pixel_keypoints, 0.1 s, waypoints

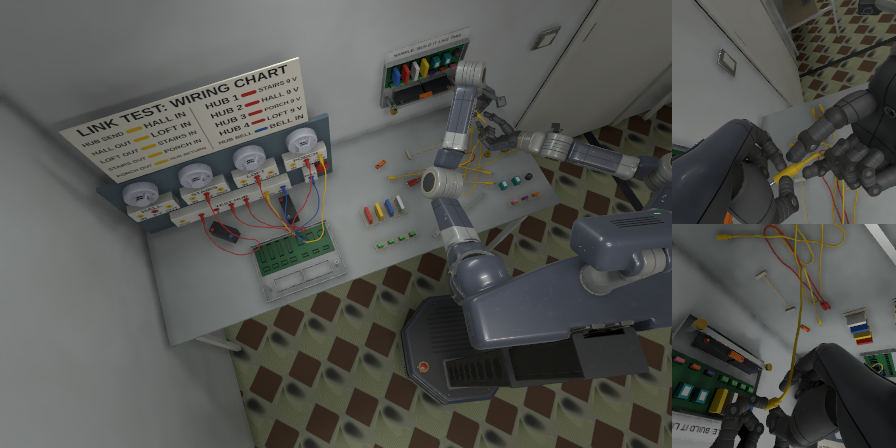R 462 -325 1316, -67 -73 16, -25 42 87, 15, tips 15 25 124, 15 68 125, 7 43 75, -10 40 66, -21 39 60. L 441 -346 1331, -6 50 86, -76 54 -37, 0, tips 18 -35 106, 19 -55 108, 7 -45 62, -10 -43 56, -22 -42 51. Base. Camera 1474, -3 -36 -93

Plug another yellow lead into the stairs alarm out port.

R673384499647340503643348497t500506500i500496500m500500500r500500500l500500499 L651292500636337501638335498t502490496i503513489m500500500r500501500l501502502 B500499500
